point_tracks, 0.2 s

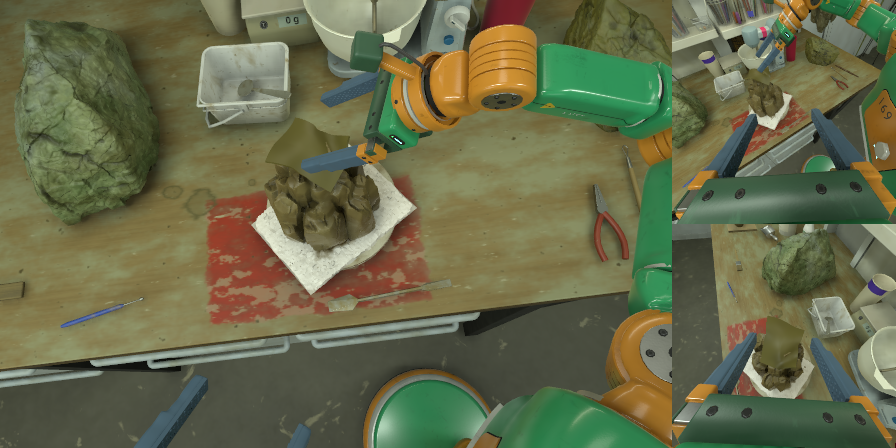R -16 -110 539, -66 6 75, 24 -93 29, 80. L -71 150 352, 37 -54 75, 92 34 -21, 80. Camera 1671, -9 -32 -94
0: (399.0, 103.8, 0.449)
1: (310.8, 167.6, 0.525)
2: (332.0, 94.4, 0.553)
10: (133.7, 597.7, 0.261)
11: (301.8, 446.0, 0.341)
12: (188.5, 389.9, 0.362)

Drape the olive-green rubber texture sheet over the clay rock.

0: (438.3, 98.4, 0.426)
1: (340.1, 166.1, 0.501)
2: (360.5, 89.8, 0.530)
10: (134.6, 598.5, 0.261)
11: (302.4, 446.2, 0.341)
12: (188.8, 390.3, 0.362)
